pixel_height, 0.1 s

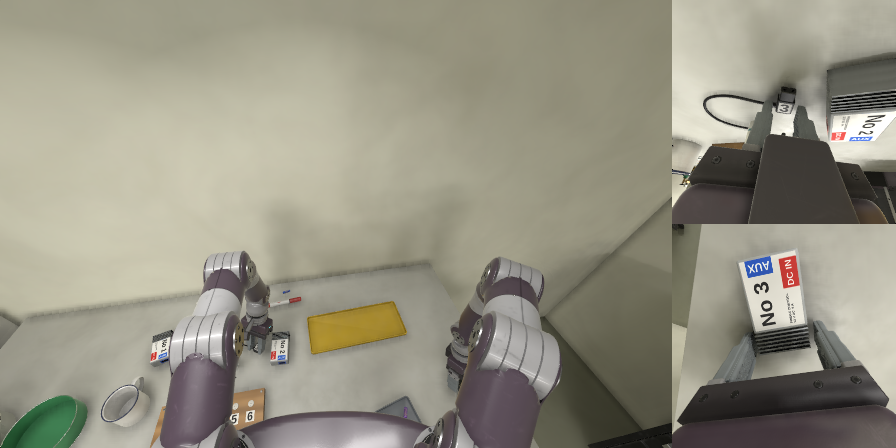R 398 888 282, 16 97 -20, -77 -1 -64, 75. L -280 889 374, -13 93 -36, 94 0 -33, 31. Base. Camera 913, 0 65 76, 100 0 0

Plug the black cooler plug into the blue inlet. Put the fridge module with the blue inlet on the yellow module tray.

R459376024500500500460 L255346024500500500469 B500500500
